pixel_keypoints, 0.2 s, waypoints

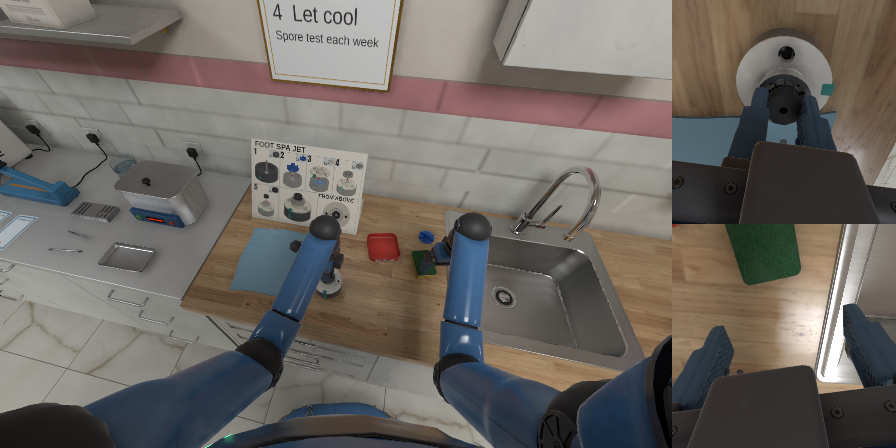R 313 134 821, -1 55 83, 100 -2 3, 94. L -26 153 844, 0 62 79, -34 74 -58, 27. Base. Camera 840, 0 -62 -78

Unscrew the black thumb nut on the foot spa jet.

R618536502584565501621563501 L490543506491578514490569496 B500500500
